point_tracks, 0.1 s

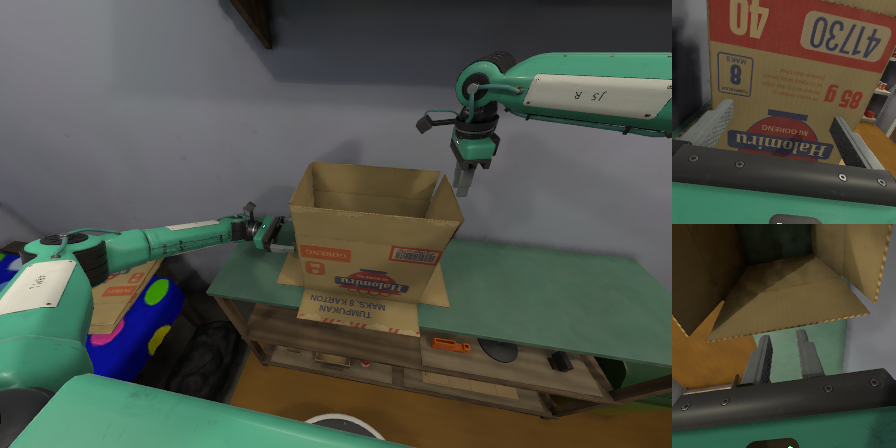R 283 -85 509, 16 74 65, 16 -67 72, 28. L -126 37 721, 99 10 -12, -16 67 -73, 110. Base. Camera 1451, 0 -74 -68
0: (471.9, 132.8, 0.431)
1: (462.0, 191.8, 0.492)
2: (456.9, 180.2, 0.526)
10: (260.6, 230.6, 0.735)
11: (289.8, 249.7, 0.673)
12: (301.3, 221.1, 0.768)
base: (0.000, 0.000, 0.000)

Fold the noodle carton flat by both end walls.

0: (498.7, 131.8, 0.422)
1: (478.8, 197.2, 0.472)
2: (467.8, 175.6, 0.535)
10: (261.1, 230.5, 0.735)
11: (290.3, 249.7, 0.673)
12: (301.8, 221.0, 0.767)
base: (0.000, 0.000, 0.001)
